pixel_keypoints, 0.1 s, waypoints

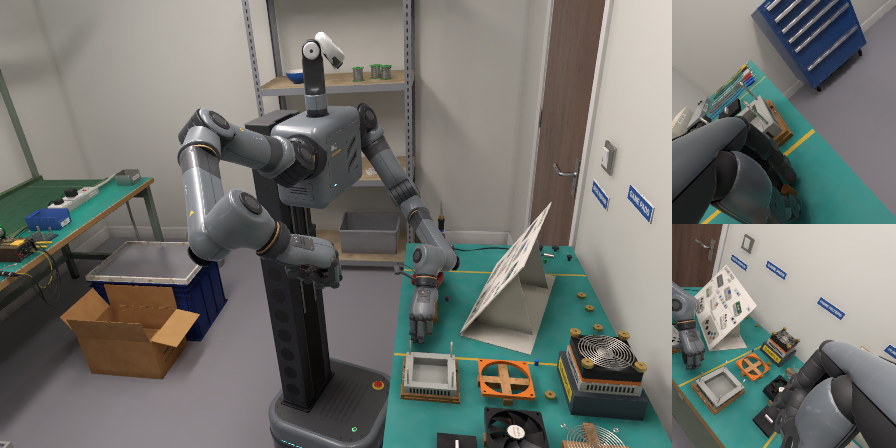R -28 112 880, 13 79 60, 98 -21 6, 0, tips 24 44 81, 23 47 124, 6 44 75, -13 40 67. L 232 314 1357, 7 93 35, 25 -36 90, 12, tips 17 -33 124, 25 -61 125, 6 -62 124, -13 -41 67. Base. Camera 910, -8 -90 -44

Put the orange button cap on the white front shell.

R473513501t501500500i500499500m500500501r500500501 L580609500581661496580667504t500492500i500508500m500507500r500501500 B500500500
